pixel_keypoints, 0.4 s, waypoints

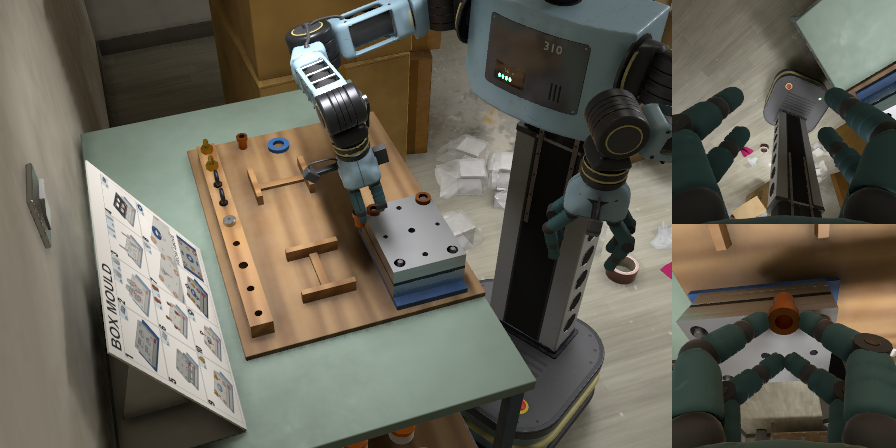R 59 -30 1345, 23 68 69, -21 -66 72, 19, tips 19 -17 131, 19 18 131, -19 7 127, -19 -6 127. L 359 35 1104, 4 73 69, -94 -20 27, 61, tips 19 39 131, 19 -39 131, -19 -38 131, -19 38 131. Base. Camera 1037, -4 -73 -68

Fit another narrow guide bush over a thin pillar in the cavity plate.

R615412451627491463618479454t500509496i500484494m500498498r500503498 L762440500716526500776544499r500500500 B500500500
